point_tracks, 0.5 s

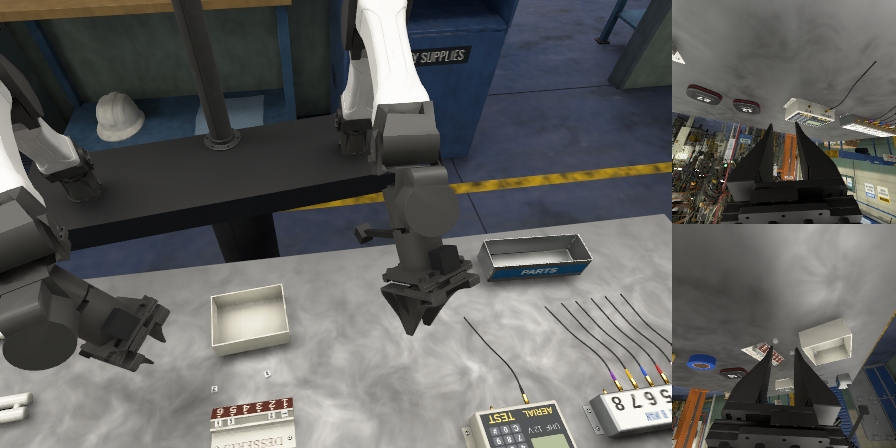R -264 179 587, 52 59 62, 33 -81 49, 29. L 112 136 569, 26 95 14, 83 -30 48, 30. Camera 645, 0 -64 -77
0: (74.1, 309.7, 0.513)
1: (141.2, 364.8, 0.575)
2: (160.0, 332.0, 0.600)
10: (395.2, 239.2, 0.551)
11: (428.8, 314.2, 0.581)
12: (402.5, 329.0, 0.557)

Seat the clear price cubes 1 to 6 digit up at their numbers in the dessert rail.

0: (103.3, 344.8, 0.509)
1: (181.2, 384.7, 0.572)
2: (187.8, 354.8, 0.597)
10: (395.1, 239.2, 0.552)
11: (428.7, 314.1, 0.581)
12: (402.4, 328.9, 0.557)
